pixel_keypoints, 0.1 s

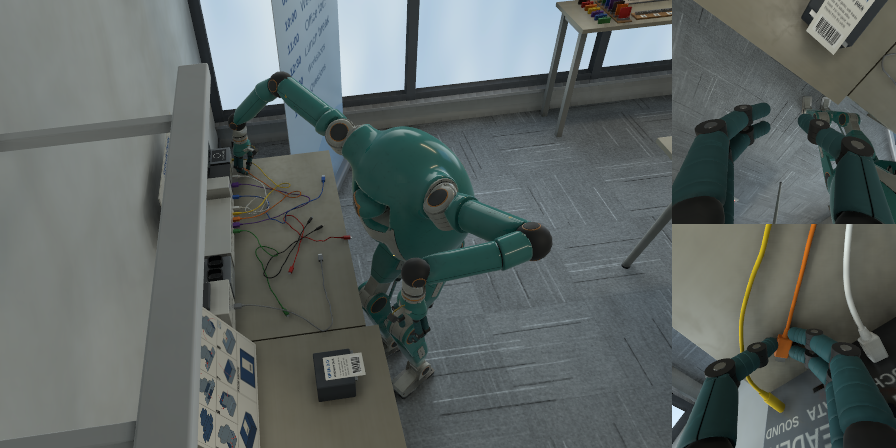R -376 -229 2518, 4 73 68, -49 61 -62, 10, tips 0 -15 145, 12 12 146, -12 12 147. L 195 281 1620, 1 70 71, -62 -55 55, 30, tips 0 24 145, 12 -23 146, -12 -23 146. Base. Camera 2312, -5 -73 -69

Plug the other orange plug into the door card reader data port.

R405379497411413496407416499t500511496i500494498m500492497 L575614500566647499577662501t500500500i500500500m500499500 B500500500
